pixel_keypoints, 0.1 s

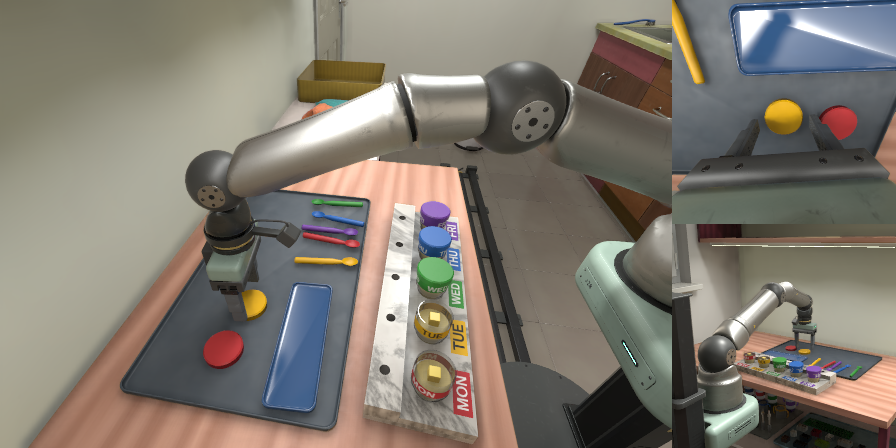R -152 118 570, -1 78 63, -5 63 -77, 72. Base. Camera 491, 1 -77 -63

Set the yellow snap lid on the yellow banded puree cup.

R398534517
